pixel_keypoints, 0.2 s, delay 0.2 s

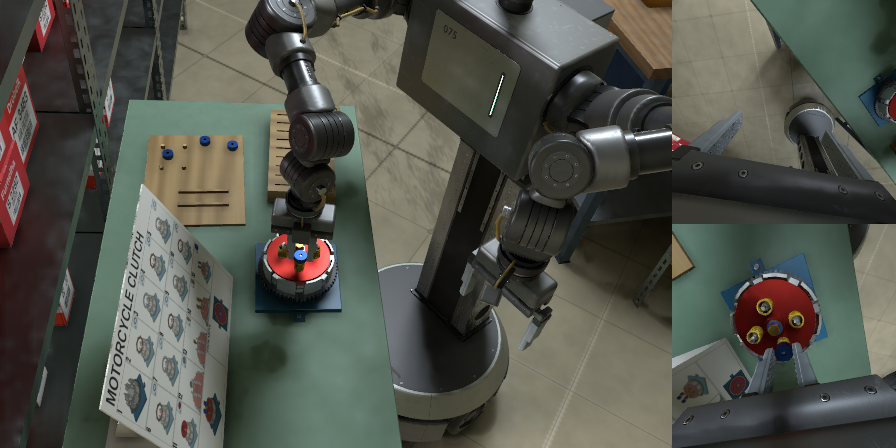R -66 54 1331, -9 66 74, 99 13 1, 24. L 241 135 1066, -9 66 74, -62 -62 48, 110. Camera 1151, 9 -66 -74

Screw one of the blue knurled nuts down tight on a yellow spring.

R468477500457537502472545499 L680559500
